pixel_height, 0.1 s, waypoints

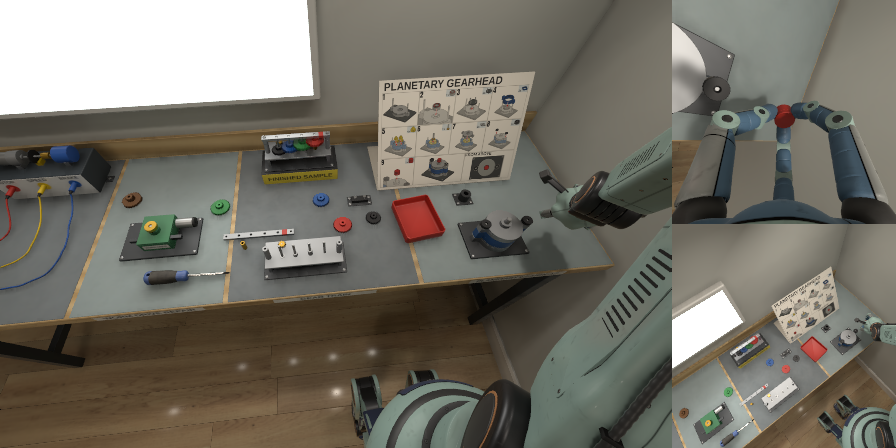R 548 568 397, 43 78 46, 88 -46 -4, 18, tips 0 -17 146, 16 8 146, -15 8 147. Base. Head -6 58. Camera 700, 0 85 53, 100 0 0

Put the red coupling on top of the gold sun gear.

R552209132488499512486t500509496i486493493m515492492 B500500500 E499500
